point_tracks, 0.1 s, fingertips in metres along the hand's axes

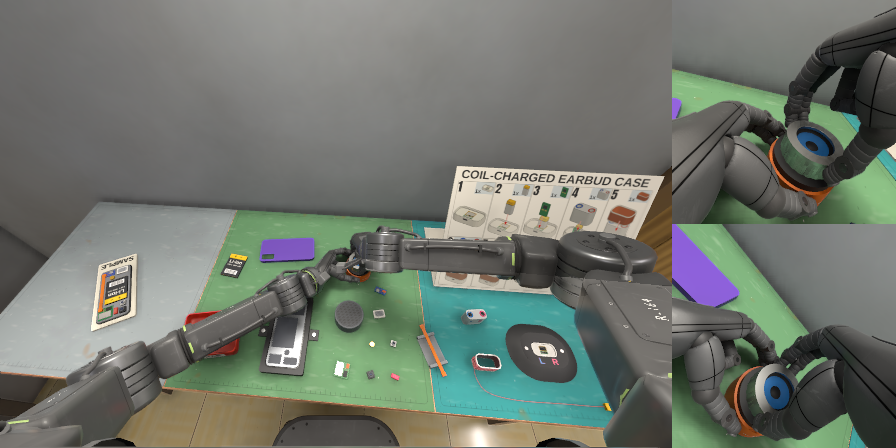R 57 90 680, 0 64 77, -17 -76 63, 46, tips 14 9 105, 20 67 105, 5 68 105, -9 35 47, -18 35 43. L 46 112 706, 86 25 44, 10 77 -64, 57, tips 13 -4 105, 20 -74 105, 6 -73 106, -9 -36 47, -18 -35 43. Base. Camera 1438, 0 -64 -77
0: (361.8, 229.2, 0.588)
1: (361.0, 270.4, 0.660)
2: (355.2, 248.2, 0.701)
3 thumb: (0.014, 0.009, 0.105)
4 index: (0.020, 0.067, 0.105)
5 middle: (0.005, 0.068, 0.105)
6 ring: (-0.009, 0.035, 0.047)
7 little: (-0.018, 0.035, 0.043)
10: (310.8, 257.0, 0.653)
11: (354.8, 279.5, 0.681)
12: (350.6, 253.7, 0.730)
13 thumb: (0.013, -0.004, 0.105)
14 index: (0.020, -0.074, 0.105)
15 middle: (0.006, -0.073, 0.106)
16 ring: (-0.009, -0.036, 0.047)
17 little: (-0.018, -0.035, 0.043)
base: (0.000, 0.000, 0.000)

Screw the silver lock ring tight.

0: (361.4, 229.1, 0.588)
1: (361.2, 270.2, 0.660)
2: (355.2, 248.3, 0.700)
3 thumb: (0.014, 0.008, 0.105)
4 index: (0.020, 0.068, 0.105)
5 middle: (0.005, 0.069, 0.105)
6 ring: (-0.008, 0.035, 0.047)
7 little: (-0.018, 0.035, 0.042)
10: (310.5, 256.8, 0.654)
11: (354.0, 276.5, 0.688)
12: (350.6, 255.8, 0.727)
13 thumb: (0.016, -0.050, 0.092)
14 index: (0.017, -0.048, 0.101)
15 middle: (0.005, -0.054, 0.102)
